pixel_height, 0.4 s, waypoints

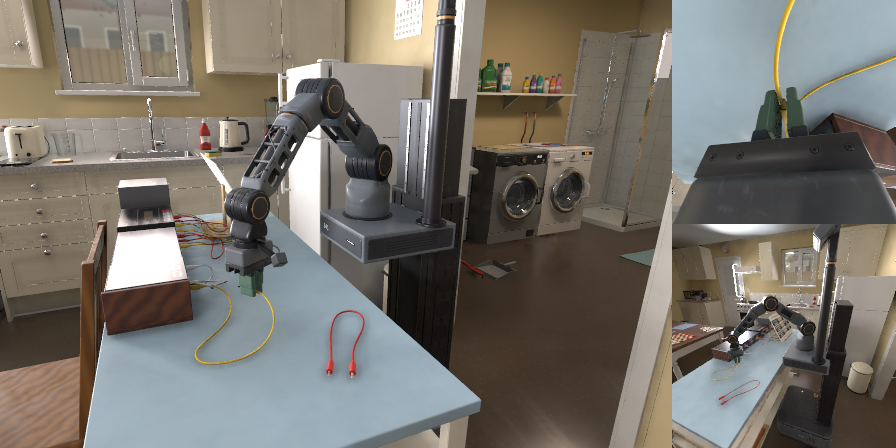R -184 401 859, 0 100 -1, -53 -1 -85, 11. Base. Camera 472, 0 28 96, 100 -1 0

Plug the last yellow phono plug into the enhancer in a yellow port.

R250255097501450500490 B500500500
